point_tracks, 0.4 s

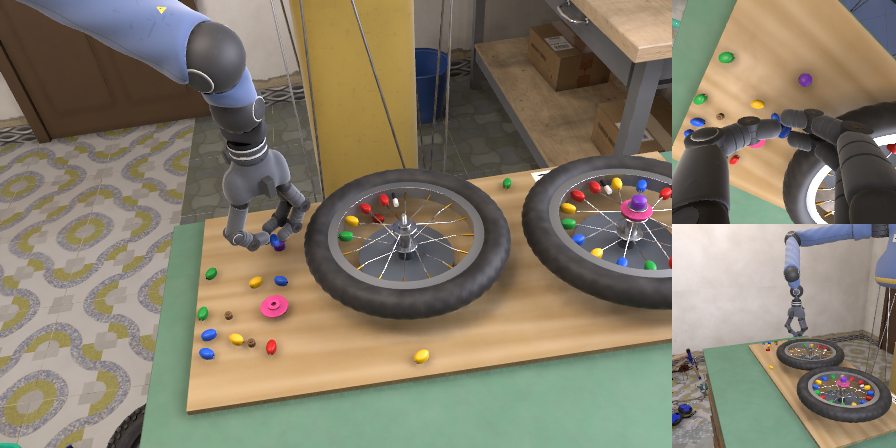R -112 24 1027, 11 73 67, 79 -48 39, 3, tips 0 -15 159, 15 5 158, -15 15 161. Camera 789, -11 -73 -67
0: (256.4, 183.0, 0.947)
1: (265.0, 240.1, 1.023)
2: (275.8, 233.7, 1.032)
3: (0.000, -0.015, 0.159)
4: (0.015, 0.005, 0.158)
5: (-0.015, 0.015, 0.161)

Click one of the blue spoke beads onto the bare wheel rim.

0: (279.5, 174.5, 0.922)
1: (286.2, 231.0, 1.003)
2: (297.8, 228.7, 1.004)
3: (0.000, -0.011, 0.156)
5: (-0.015, 0.008, 0.158)
